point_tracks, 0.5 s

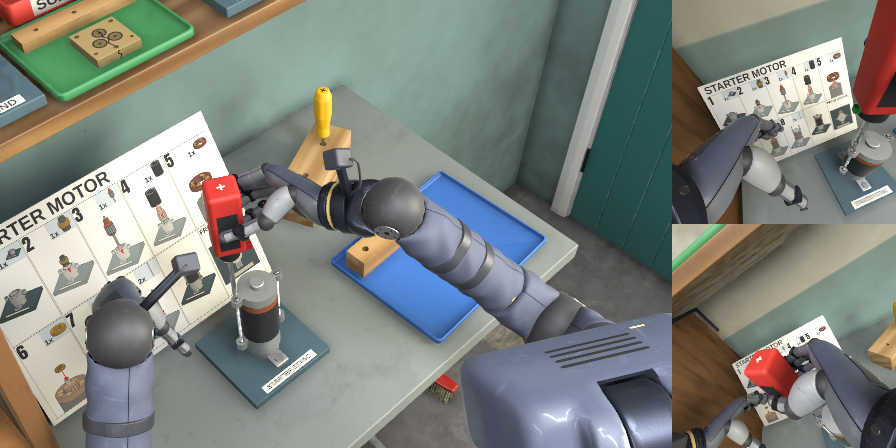R -141 -7 1081, -87 48 9, -32 -70 63, 36, tips 15 19 125, 22 69 125, 5 70 125, -12 71 121, -27 66 109. L -236 128 1132, 28 41 87, 69 55 -47, 96, tips 15 12 123, 21 -106 124, 4 -106 125, -13 -107 122, -28 -104 102. Base. Camera 1145, 1 -66 -75
0: (306.0, 171.5, 1.070)
1: (228.5, 233.3, 1.064)
2: (218.0, 202.2, 1.099)
3: (0.015, 0.019, 0.125)
4: (0.022, 0.069, 0.125)
5: (0.005, 0.070, 0.125)
6: (-0.012, 0.071, 0.121)
7: (-0.027, 0.066, 0.109)
10: (109.9, 289.4, 1.027)
11: (182.3, 347.4, 1.104)
12: (130.7, 294.2, 1.159)
13: (0.015, 0.012, 0.123)
14: (0.021, -0.106, 0.124)
15: (0.004, -0.106, 0.125)
16: (-0.013, -0.107, 0.122)
17: (-0.028, -0.104, 0.102)
base: (0.000, 0.000, 0.000)

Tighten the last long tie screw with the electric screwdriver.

0: (306.6, 174.2, 1.074)
1: (227.9, 231.6, 1.072)
2: (220.2, 208.5, 1.098)
3: (0.018, 0.052, 0.115)
4: (0.021, 0.055, 0.121)
5: (0.005, 0.058, 0.120)
6: (-0.012, 0.067, 0.121)
7: (-0.027, 0.064, 0.108)
10: (110.2, 289.4, 1.027)
11: (182.6, 347.4, 1.104)
12: (130.9, 294.2, 1.159)
